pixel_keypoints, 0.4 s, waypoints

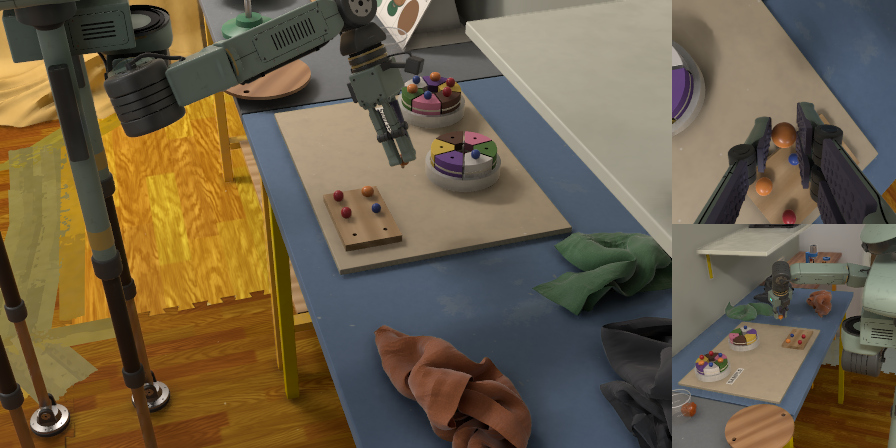R 111 -122 1485, 37 90 22, -42 37 -83, 21. Base. Camera 911, -3 -81 -59

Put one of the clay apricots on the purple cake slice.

R577262535603358529599363540 B500500500
